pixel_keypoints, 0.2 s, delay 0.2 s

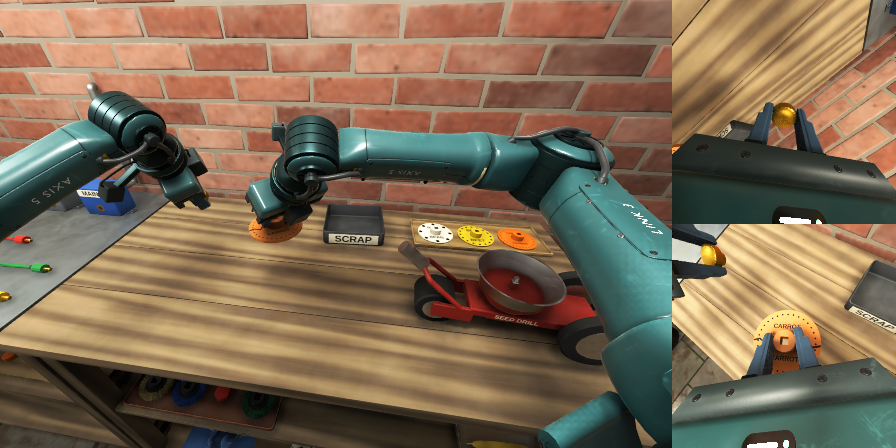R -111 -13 490, -40 34 85, 78 -36 51, 28. L -271 -56 534, -6 33 94, -52 -82 25, 30. Base. Camera 479, 0 -82 -57

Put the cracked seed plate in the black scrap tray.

R486443687466482678475478642 L331407499361451492365463507 B500500500
